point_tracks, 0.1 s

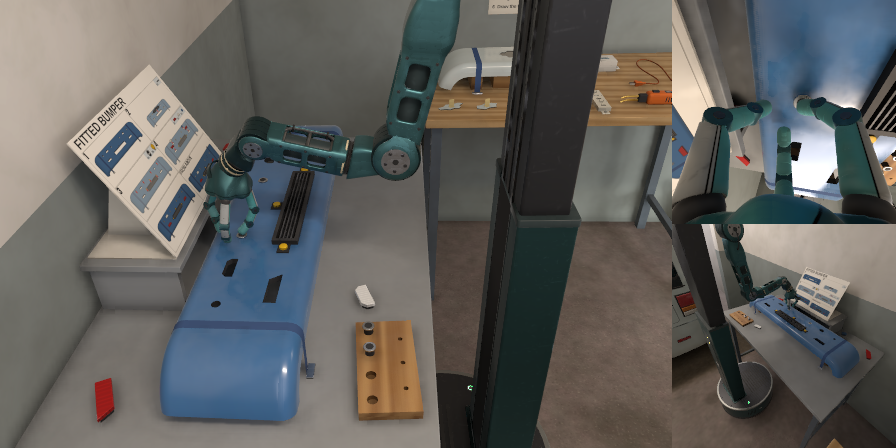R -228 14 1261, -8 86 50, 85 32 -42, 35, tips 0 -26 152, 23 13 153, -22 13 152. Base. Camera 845, -6 -83 -56
0: (228.1, 179.0, 1.201)
1: (219.1, 225.2, 1.273)
2: (238.7, 233.5, 1.250)
3: (0.000, -0.026, 0.152)
4: (0.023, 0.013, 0.153)
5: (-0.022, 0.013, 0.152)
base: (0.000, 0.000, 0.000)

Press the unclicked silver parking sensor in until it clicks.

0: (228.9, 182.9, 1.205)
1: (219.7, 228.6, 1.277)
2: (239.5, 237.0, 1.254)
4: (0.022, 0.013, 0.153)
5: (-0.021, 0.012, 0.152)
